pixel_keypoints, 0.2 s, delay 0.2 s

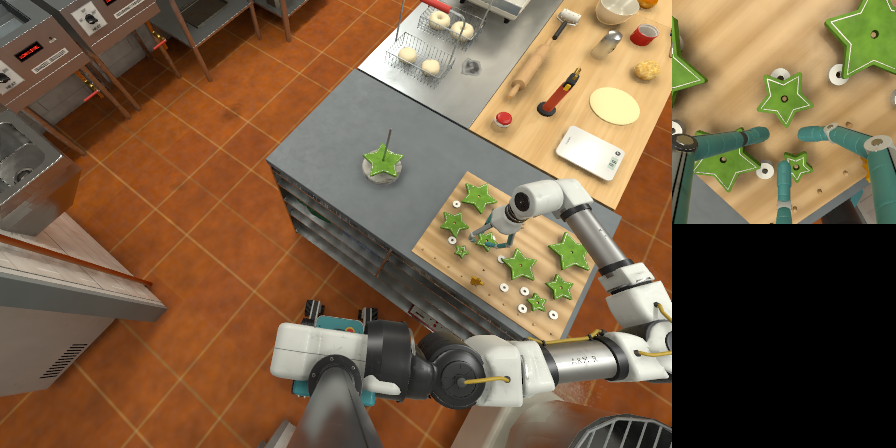R 474 46 992, 0 37 93, -30 89 -35, 35, tips 0 -24 200, 20 12 199, -21 12 199. Base. Camera 1024, -1 -36 -93

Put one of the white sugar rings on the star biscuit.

R685551459664550466664580461t500500500i500500500m500500500 B500500500
